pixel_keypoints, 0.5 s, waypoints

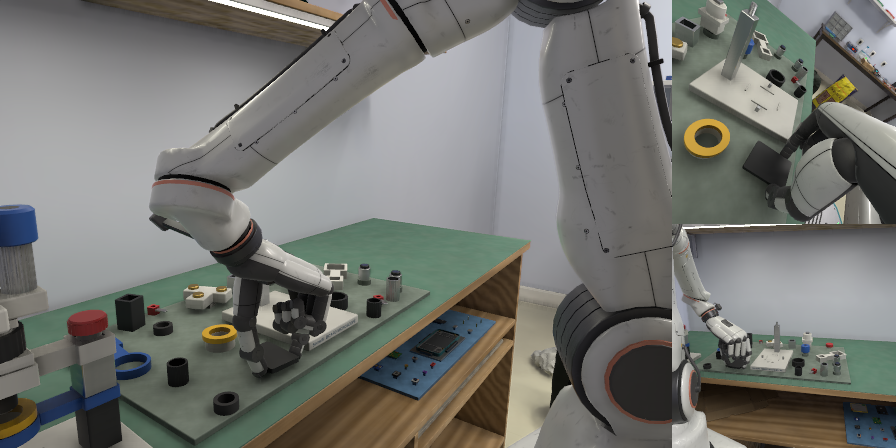R -83 189 688, -1 98 21, 68 -15 72, 27, tips 21 32 176, 21 99 177, 9 62 94, -14 58 84, -30 58 75. Base. Camera 359, 1 -98 -21

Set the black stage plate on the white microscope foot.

R441569499433692507450682491t501518497i502484497m500501496r499503495l500501497 B500500500
